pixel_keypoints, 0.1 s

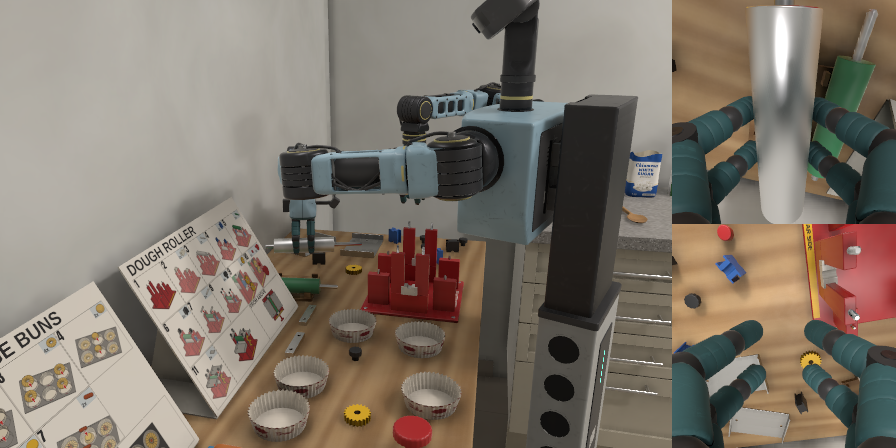R 199 -72 1461, 3 95 31, -42 29 -86, 27, tips 19 -22 131, 19 22 131, -19 22 131, -19 -22 131. L -81 55 1432, 1 95 32, 3 32 -95, 30, tips 19 22 129, 19 -23 130, -19 -24 131, -19 22 130. Base. Camera 612, -2 -95 -32

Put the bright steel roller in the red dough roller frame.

R569381556572445551566450559i500499500m500500500r500501500 L487428473491502478487496468t500473488i500542475m500542475r500459476 B500500500
